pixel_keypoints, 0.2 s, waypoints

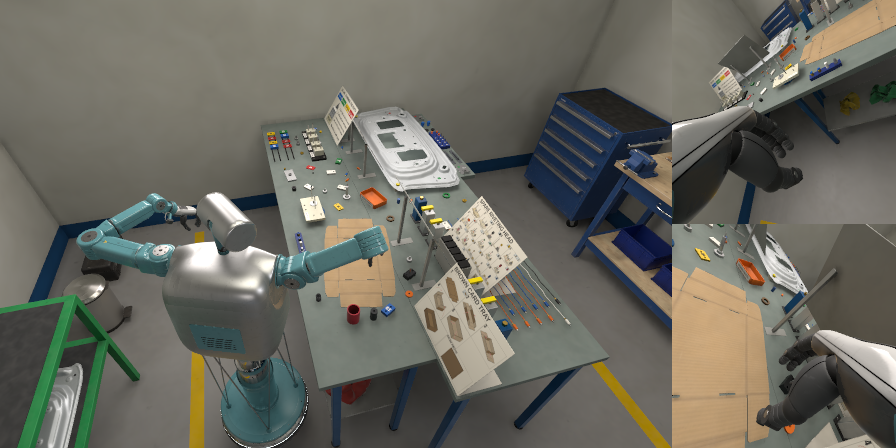R 178 155 1685, 2 72 70, 58 -57 58, 68, tips 15 5 125, 24 88 125, 6 89 125. L -673 10 1760, 0 73 69, -71 48 -51, 26, tips 15 -26 124, 24 -68 125, 6 -67 125. Base. Camera 1466, 0 -73 -69

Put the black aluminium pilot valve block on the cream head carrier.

R545517506539554507550532508t500499500i500499500m500500500 L350473500352506498362497502t500500500i500500500m500500500 B500500500
